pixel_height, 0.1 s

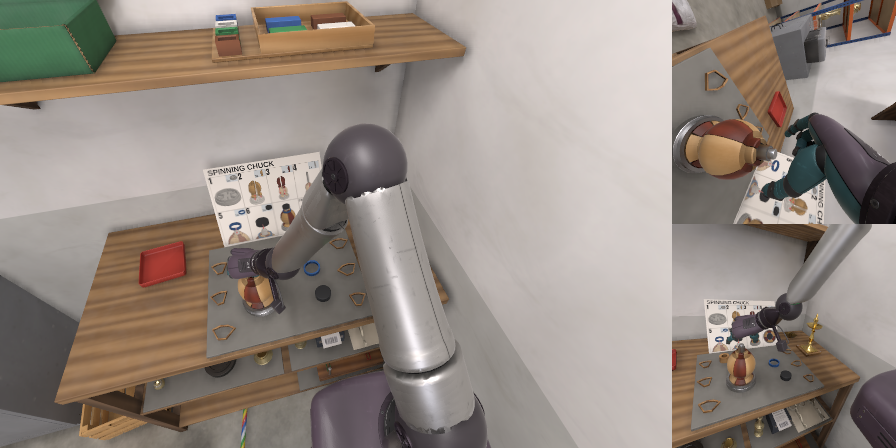R -243 697 448, -10 78 62, -99 0 -17, 55, tips 15 -1 125, 15 95 126, 6 43 73, -10 41 63, -22 39 57. Camera 912, 0 75 66, 100 0 0

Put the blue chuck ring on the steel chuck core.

R257256236500503500501t500500500i500500500m500500500r500500502l501500501
